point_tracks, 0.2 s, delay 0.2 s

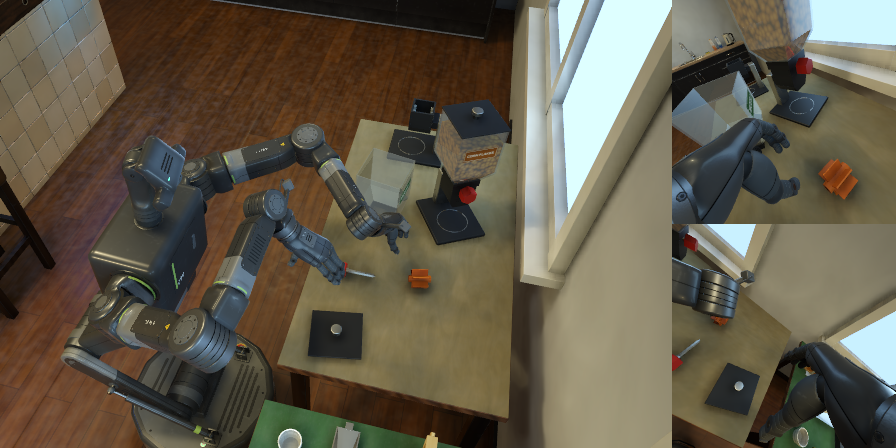R -49 102 1300, -2 66 75, 97 19 -13, 96, tips 15 -12 123, 21 106 124, 4 106 125, -13 107 122, -28 104 102. L 184 52 1595, 32 68 66, -36 73 -57, 46, tips 15 -16 124, 24 -77 125, 7 -77 125, -10 -40 66, -22 -39 60. Base. Camera 2193, 2 -66 -75
0: (314.2, 233.4, 1.210)
1: (290.7, 261.4, 1.308)
2: (338.4, 271.2, 1.292)
3: (0.015, -0.012, 0.123)
4: (0.021, 0.106, 0.124)
5: (0.004, 0.106, 0.125)
6: (-0.013, 0.107, 0.122)
7: (-0.028, 0.104, 0.102)
10: (388.3, 212.5, 1.515)
11: (395.3, 249.8, 1.576)
12: (402.1, 232.7, 1.614)
13: (0.015, -0.016, 0.124)
14: (0.024, -0.077, 0.125)
15: (0.007, -0.077, 0.125)
16: (-0.010, -0.040, 0.066)
17: (-0.022, -0.039, 0.060)
base: (0.000, 0.000, 0.000)

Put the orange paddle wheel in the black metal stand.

0: (314.2, 233.5, 1.210)
1: (290.8, 261.5, 1.308)
2: (338.4, 271.2, 1.292)
10: (398.5, 234.9, 1.522)
11: (410.7, 269.4, 1.582)
12: (410.7, 251.3, 1.625)
13: (0.015, -0.017, 0.125)
16: (-0.010, -0.040, 0.065)
17: (-0.021, -0.039, 0.060)
